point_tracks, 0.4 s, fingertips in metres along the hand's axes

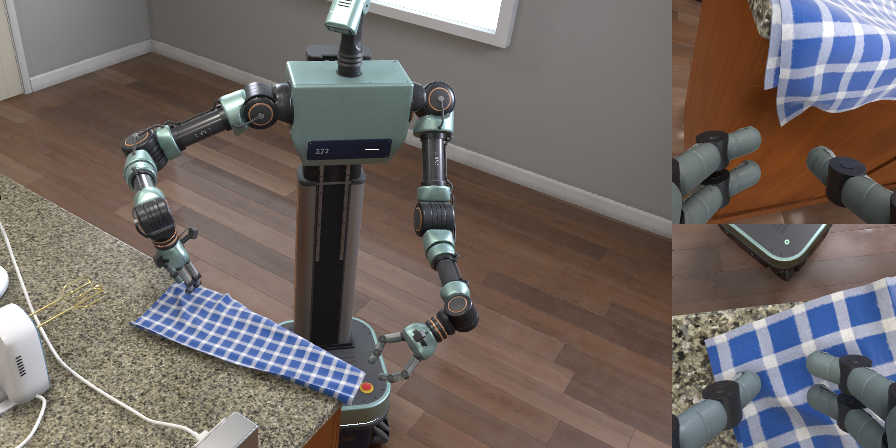R -374 144 1707, 13 70 70, 77 37 -51, 28, tips 0 -23 146, 12 22 146, -12 22 147. L 104 340 1639, -84 54 -4, -52 -77 37, 28, tips 0 23 145, 12 -22 147, -12 -22 146. Camera 2061, 6 -82 -56
0: (169.1, 248.7, 1.623)
1: (177.3, 277.4, 1.720)
2: (190.1, 285.3, 1.695)
3 thumb: (0.000, -0.023, 0.146)
4 index: (0.012, 0.022, 0.146)
5 middle: (-0.012, 0.022, 0.147)
10: (420.7, 338.4, 1.644)
11: (373.2, 357.7, 1.648)
12: (384.0, 374.7, 1.631)
13 thumb: (0.000, 0.023, 0.145)
14 index: (0.012, -0.022, 0.147)
15 middle: (-0.012, -0.022, 0.146)

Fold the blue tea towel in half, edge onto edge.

0: (168.0, 247.8, 1.638)
1: (175.8, 273.9, 1.739)
2: (191.6, 278.8, 1.722)
4 index: (0.012, 0.021, 0.146)
10: (416.1, 345.2, 1.655)
11: (369.5, 365.6, 1.662)
12: (379.5, 381.2, 1.634)
13 thumb: (0.000, 0.022, 0.145)
14 index: (0.012, -0.022, 0.146)
